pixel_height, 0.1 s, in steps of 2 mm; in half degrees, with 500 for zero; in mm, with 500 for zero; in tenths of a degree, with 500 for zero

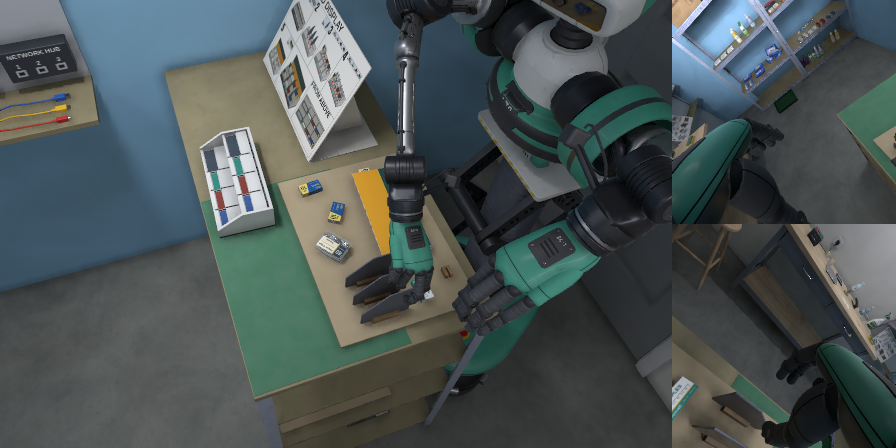R 153 913 505, -19 98 -10, 36 -3 -93, 52, tips 15 12 125, 24 78 126, 6 81 125, -10 40 66, -22 39 60. L 228 615 325, 0 100 0, 94 0 34, 96, tips 15 12 123, 21 -106 124, 4 -106 125, -13 -107 122, -28 -104 102. Base. Camera 1926, 2 82 57, 100 -3 0

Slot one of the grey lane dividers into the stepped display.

R403281504500500500480t500510500i500488500m500488500r500500500l500500500 L502292655
